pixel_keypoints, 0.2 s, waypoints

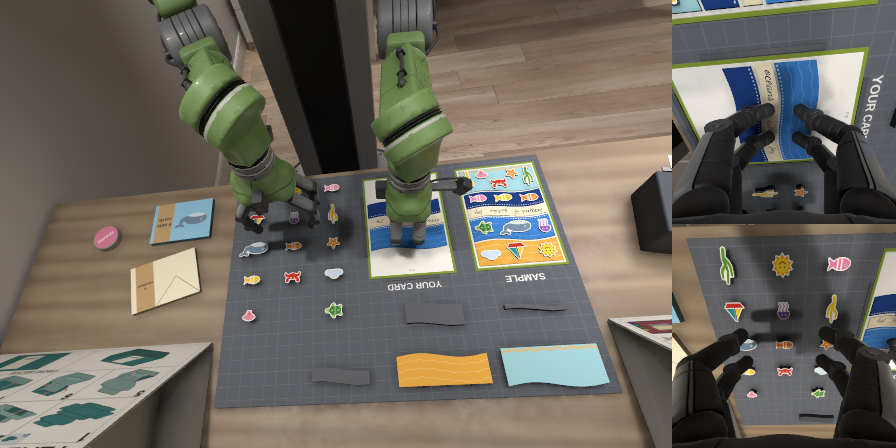R -90 -14 629, 15 46 88, 99 -10 -11, 78, tips 18 -47 146, 18 47 147, -18 47 147, -18 -47 147. L 127 3 651, 15 46 87, -8 89 -46, 20, tips 19 18 146, 18 -18 146, -18 -18 146, -18 18 146. Base. Camera 1415, -15 -46 -88

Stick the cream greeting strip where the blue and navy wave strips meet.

R426429499420492500477484499t500499500i500500500m500500500r500500500 L571449509569519506569485509t500501500i500500500m500499500r500501500 B500500500
